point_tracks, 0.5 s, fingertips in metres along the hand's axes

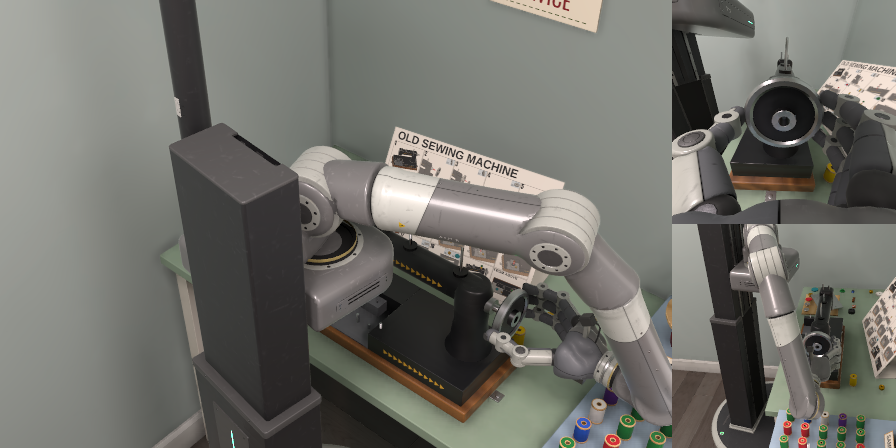R 331 175 1563, -74 -40 54, 67 -48 57, 102, tips 0 -63 176, 30 54 178, 0 62 178, -30 54 178. Base. Camera 1321, -2 -78 -62
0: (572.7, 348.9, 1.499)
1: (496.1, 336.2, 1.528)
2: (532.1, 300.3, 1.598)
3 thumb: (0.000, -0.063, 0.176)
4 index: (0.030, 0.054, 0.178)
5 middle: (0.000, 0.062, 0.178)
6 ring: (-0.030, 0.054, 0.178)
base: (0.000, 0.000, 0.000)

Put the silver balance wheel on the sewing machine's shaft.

0: (566.4, 345.3, 1.504)
1: (492.6, 330.3, 1.538)
2: (524.3, 299.2, 1.599)
3 thumb: (0.000, -0.036, 0.174)
4 index: (0.030, 0.040, 0.177)
5 middle: (0.000, 0.045, 0.178)
6 ring: (-0.030, 0.039, 0.177)
